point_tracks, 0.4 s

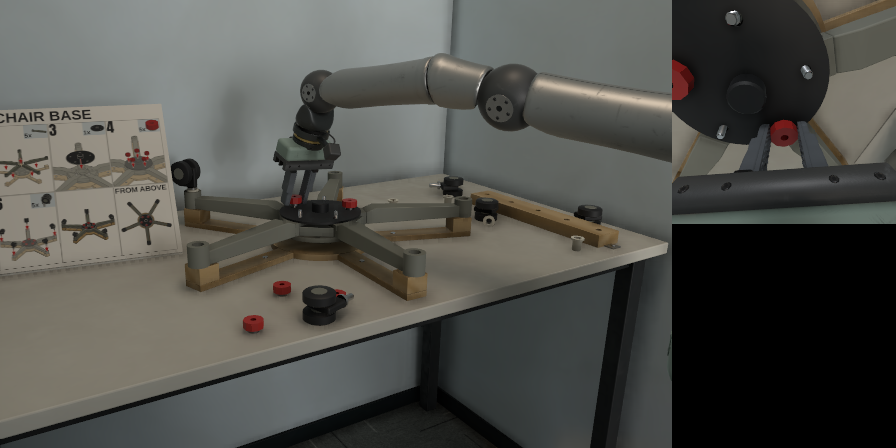R -82 -53 1293, -25 85 47, -81 9 -59, 30. Camera 427, 1 -95 -30
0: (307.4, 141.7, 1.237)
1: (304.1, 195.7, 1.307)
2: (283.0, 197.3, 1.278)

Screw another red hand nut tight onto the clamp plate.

0: (308.5, 141.7, 1.238)
1: (298.5, 198.2, 1.292)
2: (289.2, 194.7, 1.294)
